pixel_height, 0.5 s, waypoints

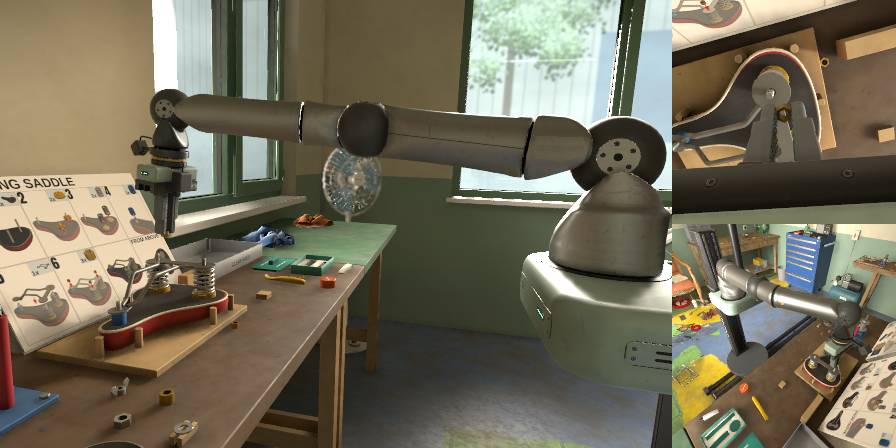R -329 140 832, -10 99 4, 41 0 91, 12. Base. Camera 313, 0 15 99, 100 -3 0

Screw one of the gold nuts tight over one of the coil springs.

R158227173500495500496 B500500500
